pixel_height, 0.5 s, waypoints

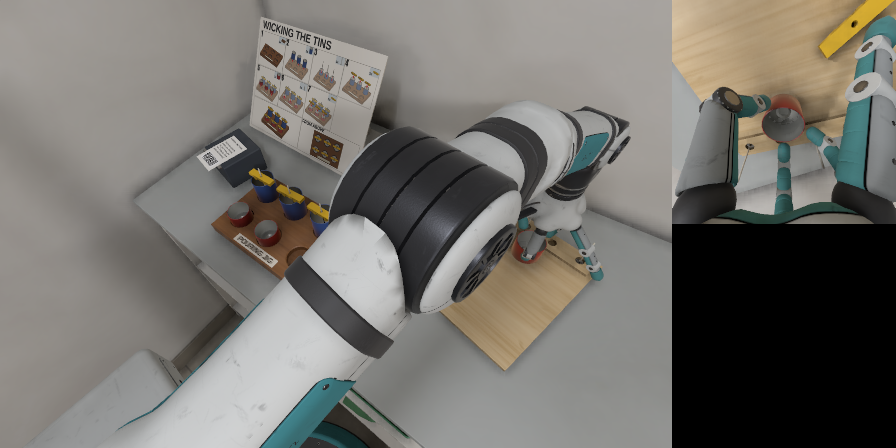R 311 616 390, 0 100 0, 53 0 85, 61, tips 0 -38 146, 110 -36 132, 23 31 146, -23 32 146, -112 -37 130. Base. Camera 672, -10 80 60, 99 12 0

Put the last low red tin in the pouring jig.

R530241046500500500499t500500500i503499497m500500500r500499500l498500499 B500500500
